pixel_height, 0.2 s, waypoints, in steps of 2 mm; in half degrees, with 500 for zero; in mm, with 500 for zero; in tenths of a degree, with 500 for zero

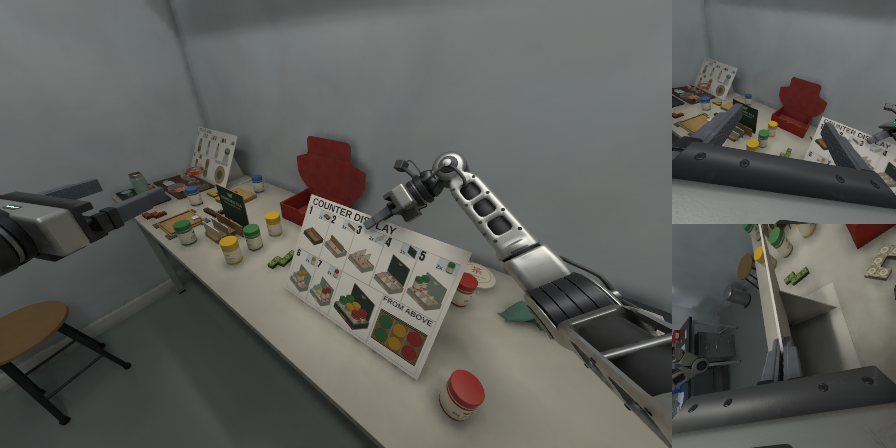R 84 310 454, -73 68 6, 52 50 69, 3. L -327 152 311, 19 7 98, 98 3 -19, 110. Base. Camera 1358, 0 56 83, 100 0 0

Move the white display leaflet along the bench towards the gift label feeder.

R369220528500501500497 L121190603 B500500500
